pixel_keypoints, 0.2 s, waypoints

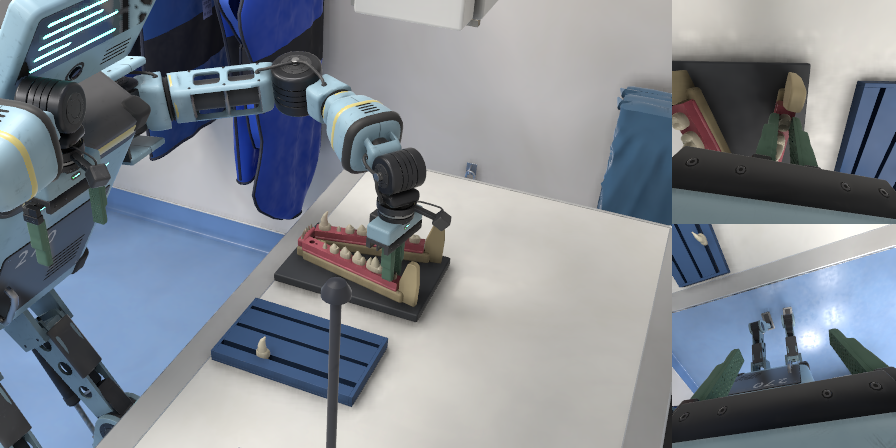R -382 16 1261, -3 83 55, -44 49 -76, 110. L 101 85 1580, -3 83 55, -59 43 -68, 15. Base. Camera 1015, 3 -83 -55

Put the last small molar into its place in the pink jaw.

R226408500 L558485500547577497561558503 B500500500
